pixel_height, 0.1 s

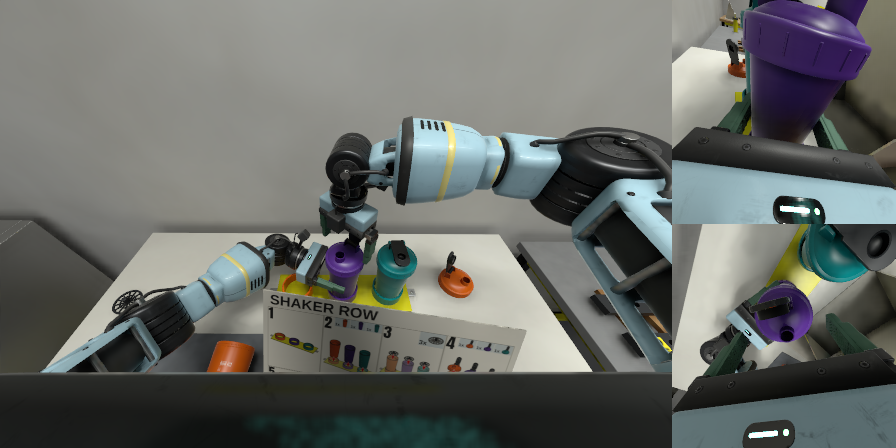R 22 394 330, -1 100 0, 75 0 -67, 110. L 26 527 328, 93 10 -35, -35 0 -94, 76. Base. Camera 615, 0 71 71, 100 0 0

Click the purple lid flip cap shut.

R345229264499500499461 L344275089500500500479 B500500500
